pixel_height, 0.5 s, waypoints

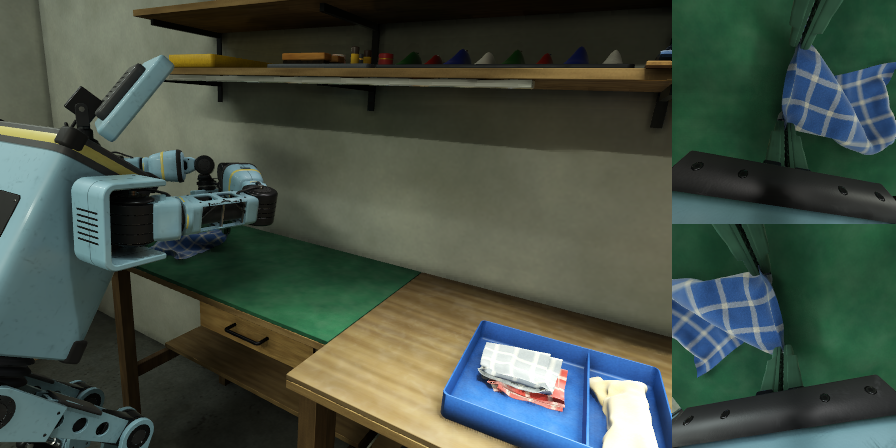R -359 437 1436, -12 98 15, 76 -1 65, 2. L -436 438 1521, 12 98 -16, -77 -1 -64, 2. Base. Camera 513, 1 27 96, 100 -5 0

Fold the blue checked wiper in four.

R236239031496501496498 L221232030506500503498 B500500500
